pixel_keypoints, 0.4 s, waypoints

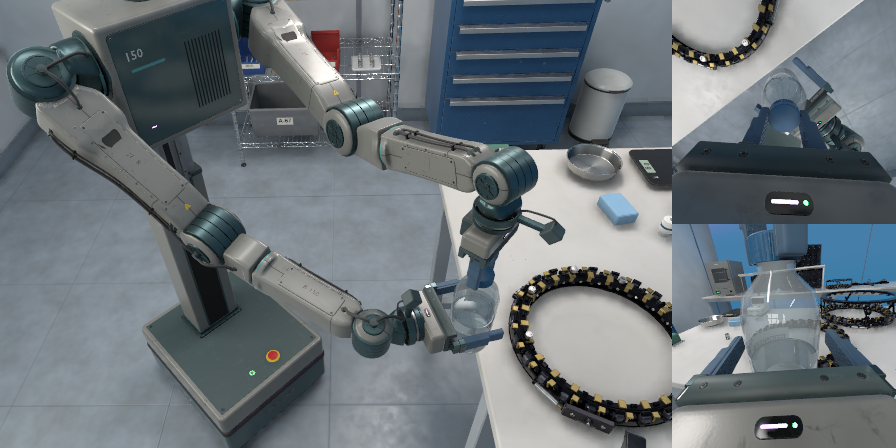R 266 155 941, 97 -19 16, 25 66 -71, 110. L 246 84 871, 3 73 68, -65 53 -54, 40. Camera 933, -3 -73 -68

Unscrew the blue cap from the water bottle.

R581644499631595486654653514 L655493500635584503649558497
